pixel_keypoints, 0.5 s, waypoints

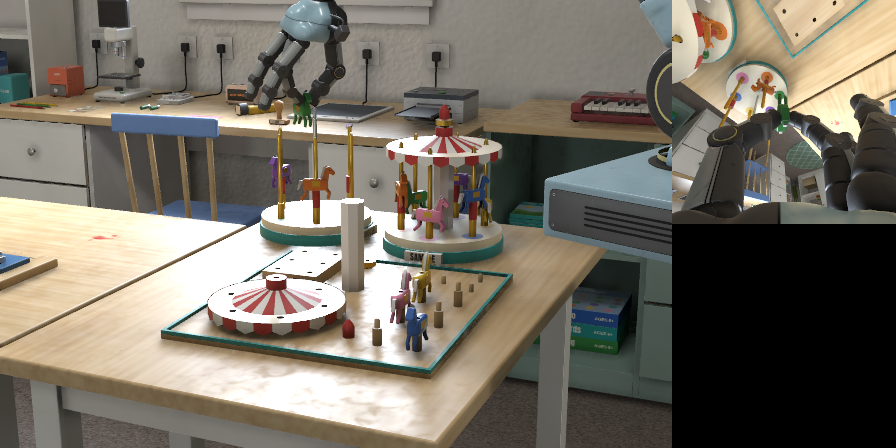R -54 -236 1941, -14 91 39, -88 7 -47, 5, tips 0 -15 175, 30 95 176, 0 14 178, -30 95 176. Base. Camera 575, -1 -97 -26

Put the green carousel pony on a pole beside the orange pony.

R450223540446316538436316539t500510495i500500500m500483493r500501500 B500500499
